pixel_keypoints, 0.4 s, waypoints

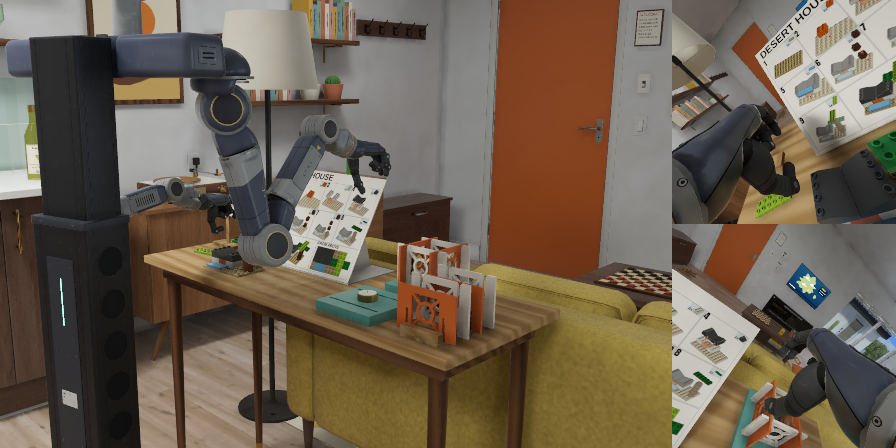R 92 -111 1761, 32 82 48, 65 -55 52, 70, tips 14 4 124, 24 90 125, 6 89 125, -10 41 66, -22 39 59. L -314 3 2056, 31 78 54, -57 61 -55, 27, tips 16 -17 107, 16 -76 107, 6 -44 74, -10 -40 66, -21 -39 60. Base. Camera 523, 0 -98 -20

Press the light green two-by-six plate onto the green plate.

R521371500525446501545420499t500500500i500500500m500500500l500500500 L370459540373519529385507534t500500500i500499500m500500501r500500500l499500499 B500500500
